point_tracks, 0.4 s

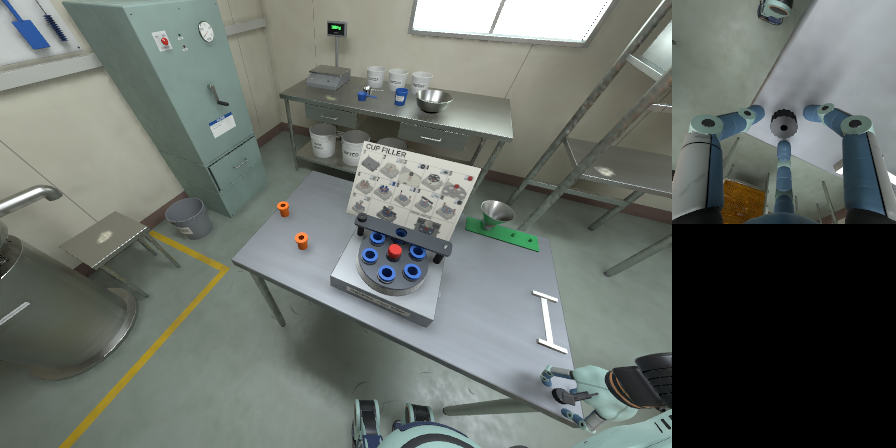R 559 421 549, 0 66 75, 37 -70 61, 51, tips 0 -34 146, 29 17 147, -29 17 146. Base. Camera 706, 0 -66 -75
0: (608.0, 389.8, 0.459)
1: (567.1, 412.3, 0.527)
2: (559.7, 378.5, 0.570)
3: (0.000, -0.034, 0.146)
4: (0.029, 0.017, 0.147)
5: (-0.029, 0.017, 0.146)
base: (0.000, 0.000, 0.000)

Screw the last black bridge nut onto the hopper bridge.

0: (608.1, 389.7, 0.458)
1: (565.6, 405.8, 0.535)
2: (560.9, 384.2, 0.562)
3: (0.000, -0.020, 0.146)
4: (0.017, 0.010, 0.147)
5: (-0.017, 0.010, 0.146)
